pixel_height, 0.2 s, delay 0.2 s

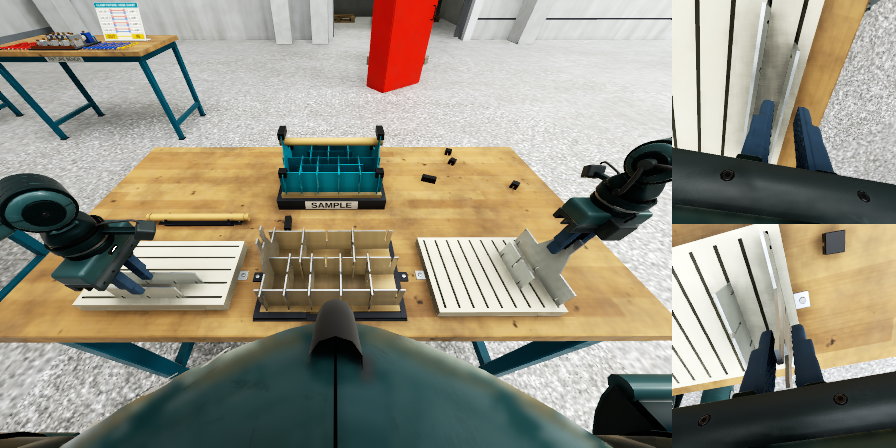R 472 393 289, 0 100 0, 100 0 0, 16. L -381 410 218, 0 100 0, 0 0 -100, 20. Base. Head 0 48. Camera 508, 0 74 67, 100 0 0

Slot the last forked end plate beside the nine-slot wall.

R560246115501499499484 L139281098 B500500500
